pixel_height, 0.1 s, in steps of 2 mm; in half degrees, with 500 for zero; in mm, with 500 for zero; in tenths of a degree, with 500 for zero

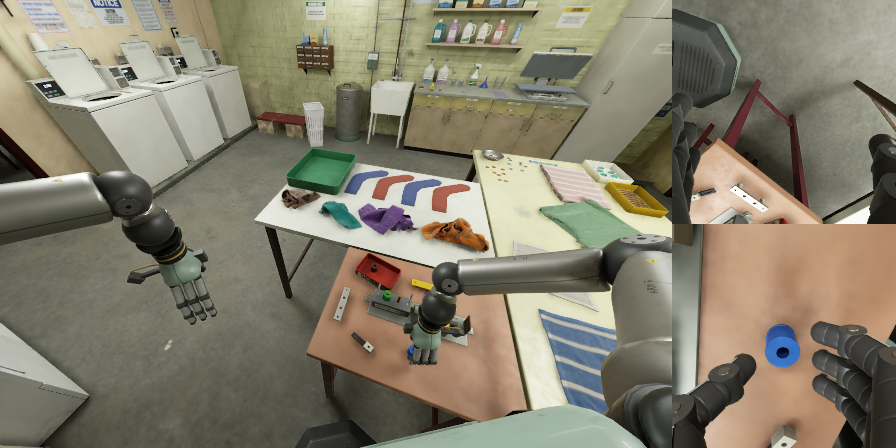R 245 744 241, 0 100 -6, -3 -6 -100, 42, tips 0 -31 145, 23 28 146, 0 29 146, -23 29 146. L -351 525 308, 0 100 1, -41 -1 91, 126, tips 0 76 145, 23 -74 147, 0 -74 147, -23 -74 147. Base. Camera 1657, 0 69 73, 100 0 0

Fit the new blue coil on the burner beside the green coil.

R414348448500500500501t500500500i500500500m500500500r500500500 L200288566 B500500500
